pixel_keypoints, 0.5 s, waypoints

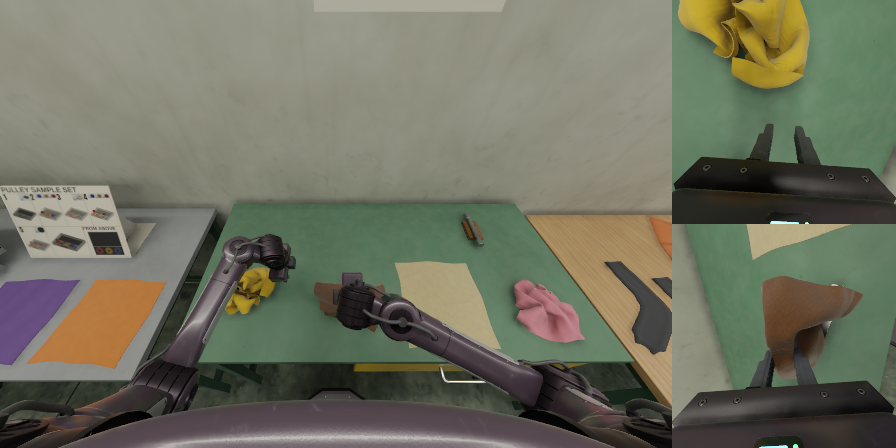R 38 187 625, 0 16 99, 0 99 -16, 27. L -170 161 775, 1 44 90, 2 -90 44, 30. Base. Head 0 49. Camera 1653, 0 -66 -75

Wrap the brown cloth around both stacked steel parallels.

R513580633511573606511591603 L442552500 B500500500 E499499
